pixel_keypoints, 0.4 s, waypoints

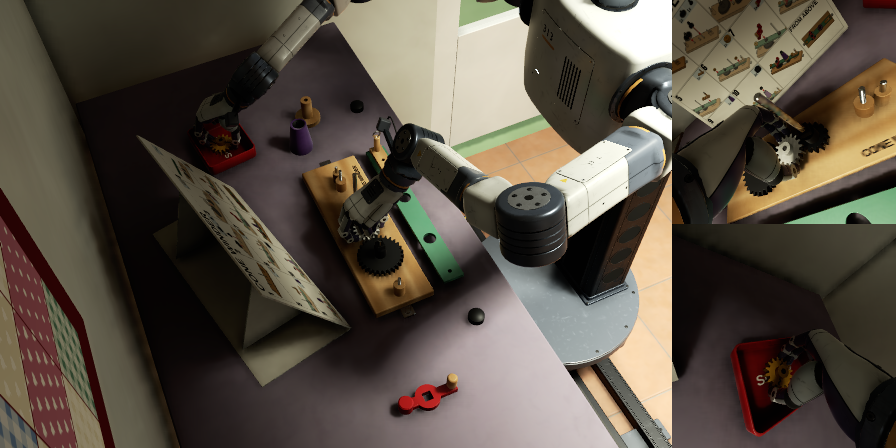R -252 -180 1705, 6 61 79, -96 -17 20, 43, tips 16 15 124, 24 75 125, 7 72 125, -10 43 56, -22 42 51. L 56 9 1517, 6 61 79, 91 -36 21, 43, tips 15 -14 124, 24 -74 125, 6 -71 125, -10 -42 56, -22 -42 51. Base. Camera 1252, -6 -60 -80

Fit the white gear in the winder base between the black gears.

R374317500400380500370373501t501498500i500502500m500502500r500500500l500500500 L526447500543496501512516500t500502500i500498500m500498500r500500501l500500500 B500500500
